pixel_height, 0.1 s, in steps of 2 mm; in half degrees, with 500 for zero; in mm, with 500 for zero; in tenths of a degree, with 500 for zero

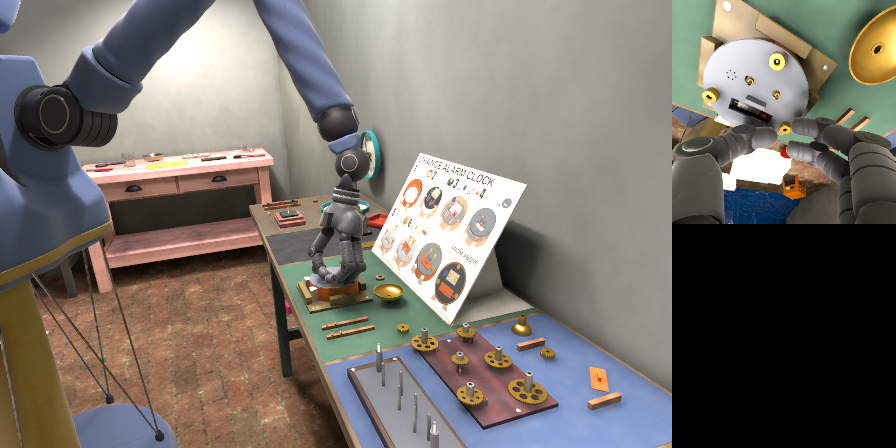R -38 423 869, -24 94 -23, 67 -1 -75, 12, tips 0 -19 159, 15 17 160, -15 14 159. Base. Camera 1281, -2 32 95, 100 6 0

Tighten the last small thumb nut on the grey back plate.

R329281428508501493499t500501499i500500500m500502501 B500500500
